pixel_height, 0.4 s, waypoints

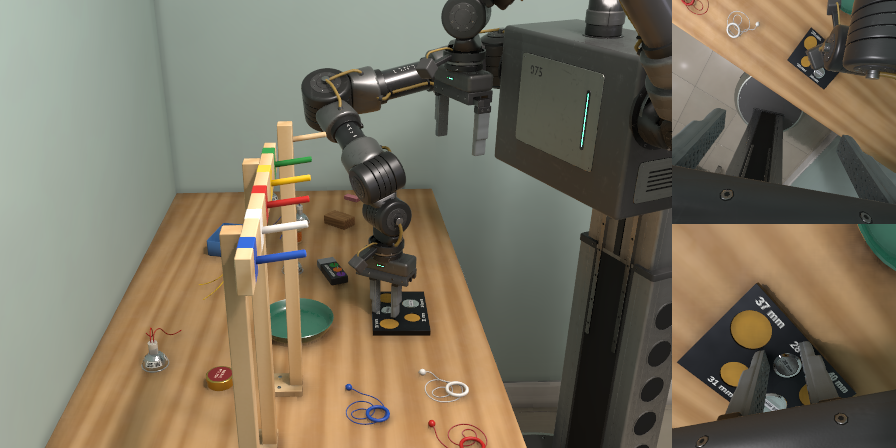R 88 744 1231, 0 100 0, -87 0 50, 31. L 208 374 1180, 0 100 0, -38 0 92, 110. Base. Camera 769, -1 41 91, 100 2 0

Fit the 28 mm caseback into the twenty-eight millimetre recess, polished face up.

R387302030500500500483 L458137394 B500500500
